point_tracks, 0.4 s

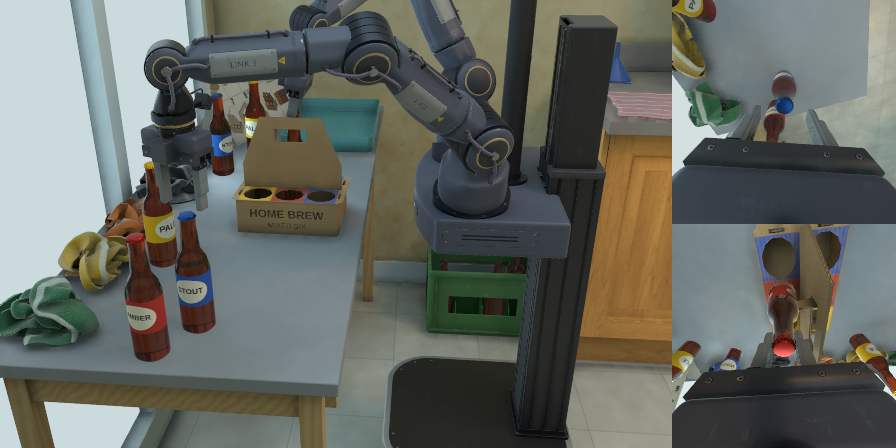R -102 -242 1638, -20 87 45, -15 42 -89, 29. L -254 -42 1179, 2 90 43, 88 19 -44, 65. Base. Camera 719, -1 -90 -43
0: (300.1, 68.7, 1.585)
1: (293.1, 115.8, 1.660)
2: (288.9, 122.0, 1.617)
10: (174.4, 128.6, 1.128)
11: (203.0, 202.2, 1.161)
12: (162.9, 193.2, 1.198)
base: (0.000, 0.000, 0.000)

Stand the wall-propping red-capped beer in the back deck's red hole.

0: (300.9, 80.2, 1.596)
1: (294.5, 125.7, 1.678)
2: (289.2, 133.8, 1.622)
10: (174.5, 128.5, 1.127)
11: (203.1, 202.1, 1.160)
12: (163.0, 193.1, 1.198)
